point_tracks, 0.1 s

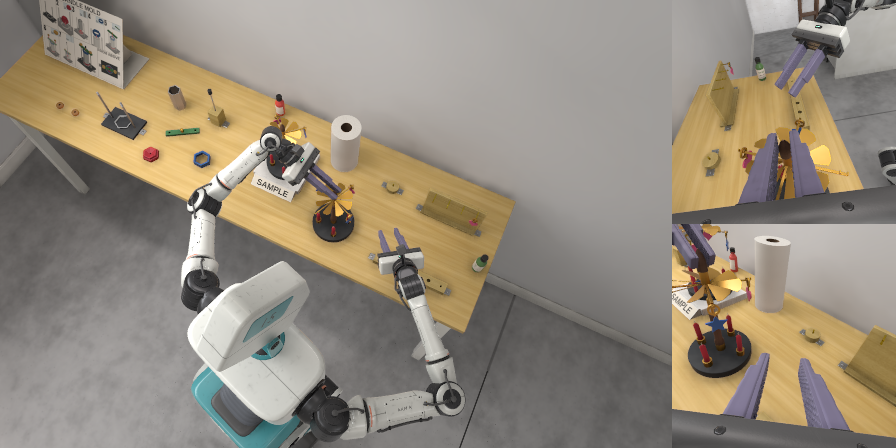R 167 32 1611, -16 -54 82, 98 -14 10, 39. L -4 -98 1591, 72 59 37, -47 80 -37, 16. Base. Camera 1642, 2 -41 -91
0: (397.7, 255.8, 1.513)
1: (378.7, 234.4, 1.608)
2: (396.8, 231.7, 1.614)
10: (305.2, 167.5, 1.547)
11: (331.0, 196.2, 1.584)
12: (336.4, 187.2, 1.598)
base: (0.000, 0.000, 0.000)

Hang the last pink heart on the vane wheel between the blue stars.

0: (412.0, 255.6, 1.516)
1: (396.0, 233.1, 1.615)
2: (414.5, 232.5, 1.618)
10: (303.1, 171.8, 1.541)
11: (332.3, 195.7, 1.585)
12: (335.3, 188.0, 1.596)
